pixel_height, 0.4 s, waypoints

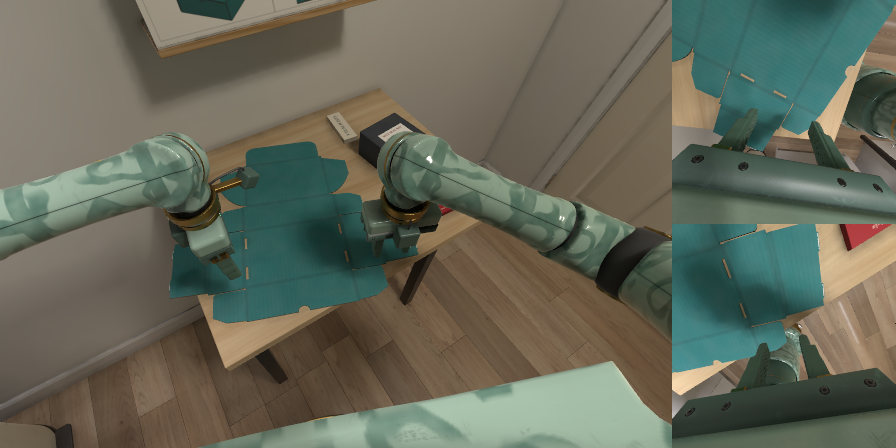R 97 501 296, 0 100 2, 98 0 18, 41. L -187 489 276, 5 100 2, 43 -1 -90, 70. Base. Head -10 55. Camera 595, 0 82 57, 100 0 0

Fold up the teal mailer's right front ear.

R395267030504500500459 L268242053506524485500 B500500500 E500500
